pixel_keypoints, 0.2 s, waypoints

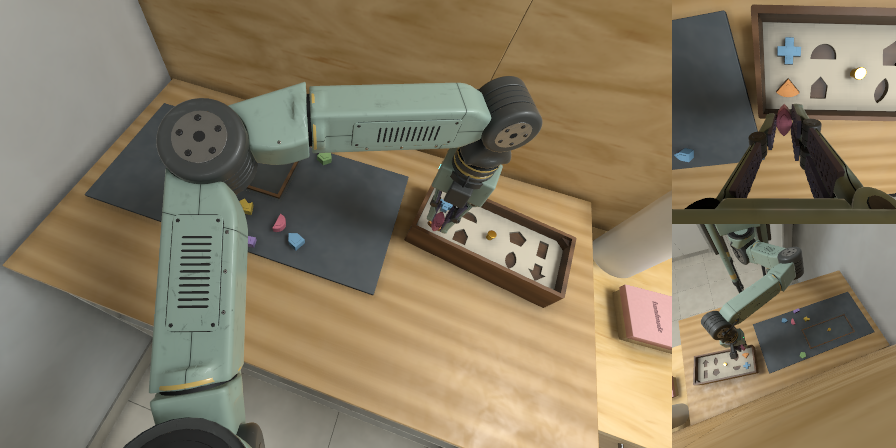R 197 -15 647, -6 50 87, 89 43 -18, 18. Base. Camera 660, 5 -49 -87

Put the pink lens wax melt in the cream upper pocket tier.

R669445481632497482642504487
